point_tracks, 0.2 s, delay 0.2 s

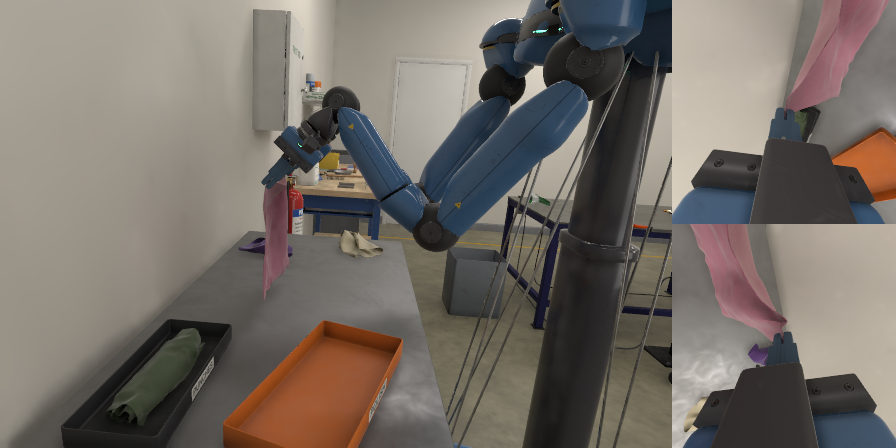R -128 -147 1144, -69 69 23, -72 -68 -11, 2. L -146 -93 929, -69 69 22, 72 69 11, 2. Base. Camera 469, 5 -97 -24
0: (317.7, 135.8, 1.116)
1: (290.5, 171.4, 1.145)
2: (284.6, 165.7, 1.142)
10: (305.5, 140.4, 0.902)
11: (272.2, 183.9, 0.930)
12: (264.8, 176.9, 0.927)
base: (0.000, 0.000, 0.000)

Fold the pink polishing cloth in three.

0: (318.7, 146.6, 1.128)
1: (292.0, 181.6, 1.157)
2: (286.5, 176.6, 1.155)
10: (306.3, 154.5, 0.903)
11: (273.5, 198.0, 0.931)
12: (265.2, 190.2, 0.929)
